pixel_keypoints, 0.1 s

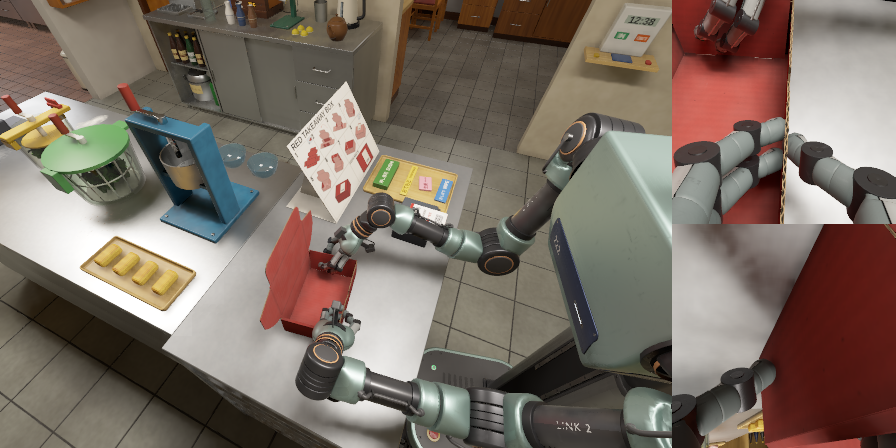R -31 108 906, -61 61 50, 10 69 -72, 14, tips 0 -14 142, 12 20 145, -12 13 144. L 16 223 779, 19 -14 97, 97 19 -16, 0, tips 0 7 145, 12 -5 146, -12 -6 146. Base. Camera 796, -1 -65 -76

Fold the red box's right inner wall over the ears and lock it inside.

R515518500488551495489558506t500505499i500489498m500495499 L496668499509634499501631499t500474484i500522487m500520489 B500500500
